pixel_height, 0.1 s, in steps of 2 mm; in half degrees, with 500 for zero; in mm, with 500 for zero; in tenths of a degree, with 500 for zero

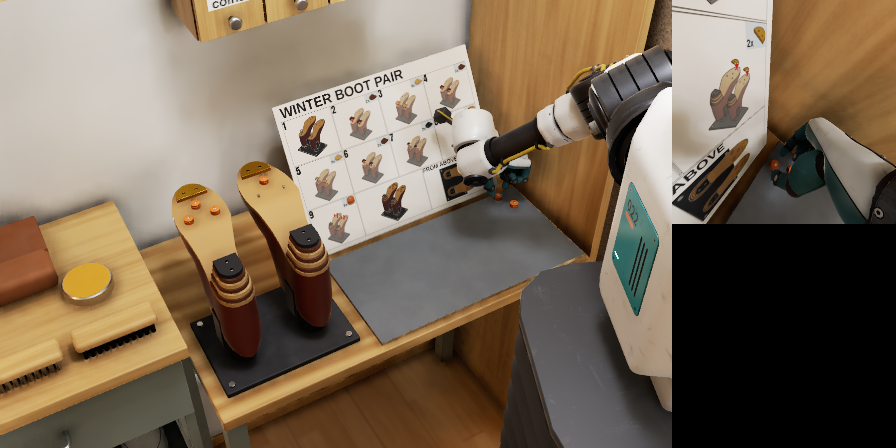R 278 1132 1315, 0 100 0, 79 1 61, 12, tips 15 27 124, 15 65 126, 6 44 74, -10 40 66, -21 39 59. Base. Camera 1912, -3 68 73, 100 4 0

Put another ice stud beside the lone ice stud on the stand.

R498188387500500500501i500500500m500500500l500500500
